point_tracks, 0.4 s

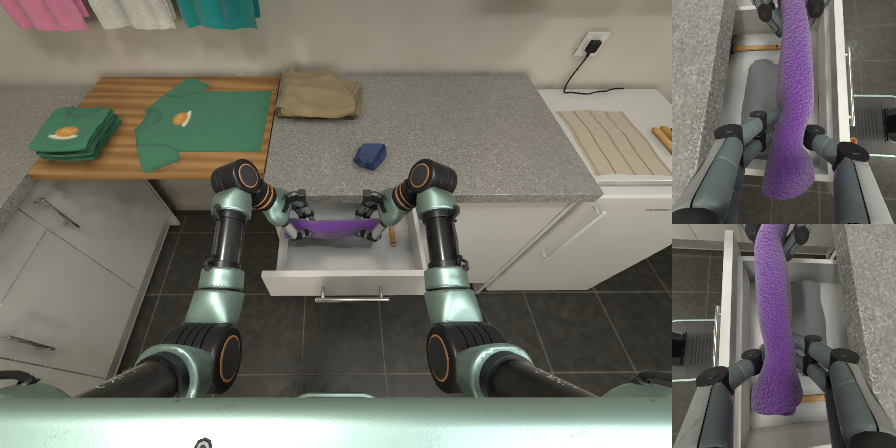R 66 3 767, -52 38 76, 0 -89 45, 13, tips 0 -20 145, 12 11 146, -12 10 146. L -73 2 767, 53 38 76, 0 90 -44, 12, tips 0 20 146, 12 -9 148, -12 -9 147. Base. Head 0 56. Camera 830, 0 -56 -83
0: (392.3, 204.0, 0.676)
1: (361.1, 230.2, 0.760)
2: (360.5, 218.5, 0.775)
3: (0.000, -0.020, 0.145)
4: (0.012, 0.011, 0.146)
5: (-0.012, 0.010, 0.146)
10: (274.6, 204.0, 0.675)
11: (306.3, 229.6, 0.760)
12: (306.8, 218.4, 0.774)
13: (0.000, 0.020, 0.146)
14: (0.012, -0.009, 0.148)
15: (-0.012, -0.009, 0.147)
base: (0.000, 0.000, 0.000)
head: (0.000, 0.980)

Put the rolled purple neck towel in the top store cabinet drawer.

0: (390.0, 219.6, 0.699)
1: (360.5, 242.8, 0.784)
2: (360.2, 235.7, 0.794)
3: (0.000, -0.012, 0.142)
4: (0.012, 0.004, 0.144)
5: (-0.012, 0.002, 0.143)
10: (277.1, 219.9, 0.698)
11: (307.1, 242.7, 0.784)
12: (307.4, 235.8, 0.793)
13: (0.000, 0.007, 0.142)
14: (0.012, 0.002, 0.143)
15: (-0.012, 0.000, 0.144)
